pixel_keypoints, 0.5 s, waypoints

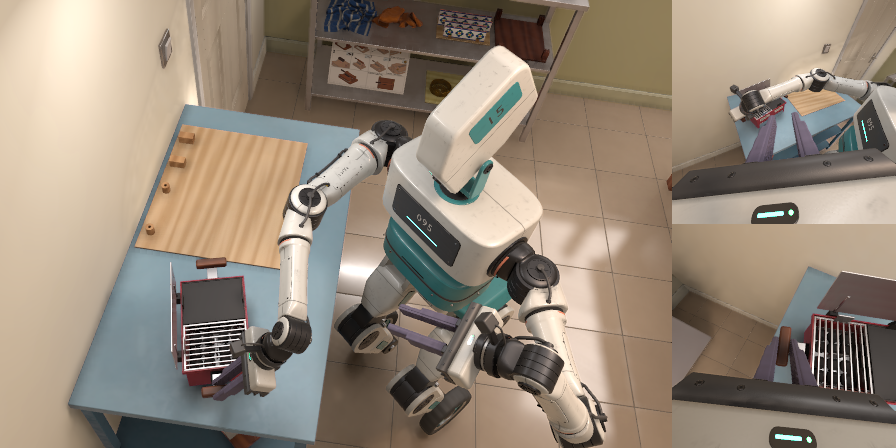R -247 351 1354, -63 54 56, -17 -80 58, 21. L 116 171 1123, -72 -18 67, 52 -78 35, 30. Base. Camera 1434, 8 -60 -80

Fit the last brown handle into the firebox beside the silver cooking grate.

R414708497385771489382716507 L620673500 B500500500
